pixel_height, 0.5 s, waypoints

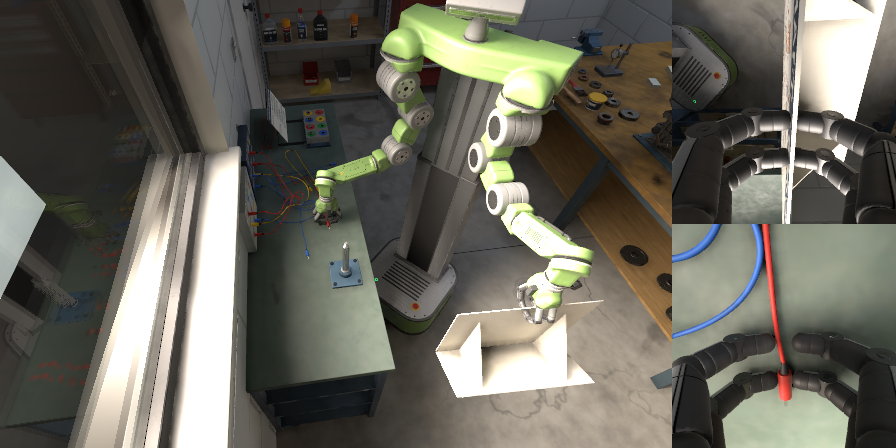R -47 1252 1027, 0 100 0, 98 0 22, 12, tips 19 -14 130, 18 14 130, -18 14 130, -18 -13 130. L 544 970 464, 0 100 -1, 10 -1 -100, 0, tips 18 13 129, 18 -2 128, -18 -2 129, -18 13 129. Base. Camera 1250, -1 78 63, 100 1 0

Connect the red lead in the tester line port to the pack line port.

R327220000500500500488t500507500i500491500m500500500r500500500 L528308282500500500500t500490494i500516486m500517486r500482489 B500500500
